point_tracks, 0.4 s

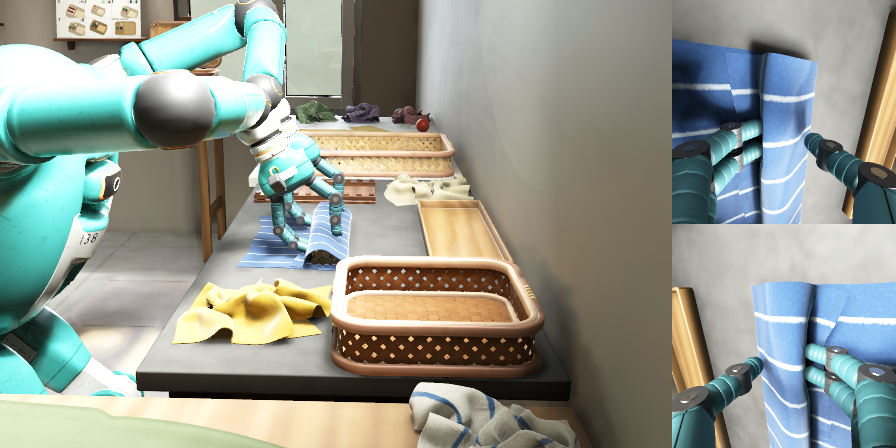R -26 18 1235, 47 85 22, -88 44 17, 38, tips 0 -28 146, 12 27 147, -12 27 146. L -21 -22 1377, 46 86 22, 88 -43 -17, 38, tips 0 28 145, 12 -27 147, -12 -27 146. Base. Camera 391, 0 -96 -27
0: (282.2, 169.6, 1.209)
1: (334.4, 226.4, 1.230)
2: (302.9, 242.3, 1.240)
3: (0.000, -0.028, 0.146)
4: (0.012, 0.027, 0.147)
5: (-0.012, 0.027, 0.146)
10: (291.2, 151.9, 1.351)
11: (337.4, 203.5, 1.372)
12: (308.9, 217.6, 1.382)
13: (0.000, 0.028, 0.145)
14: (0.012, -0.027, 0.147)
15: (-0.012, -0.027, 0.146)
base: (0.000, 0.000, 0.000)

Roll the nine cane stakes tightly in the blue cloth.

0: (280.9, 164.9, 1.207)
1: (331.1, 223.7, 1.229)
2: (298.2, 238.6, 1.239)
3: (0.000, -0.029, 0.146)
4: (0.012, 0.028, 0.147)
5: (-0.012, 0.028, 0.146)
10: (289.6, 147.8, 1.349)
11: (334.5, 200.8, 1.371)
12: (305.0, 214.4, 1.381)
13: (0.000, 0.029, 0.145)
15: (-0.012, -0.027, 0.147)
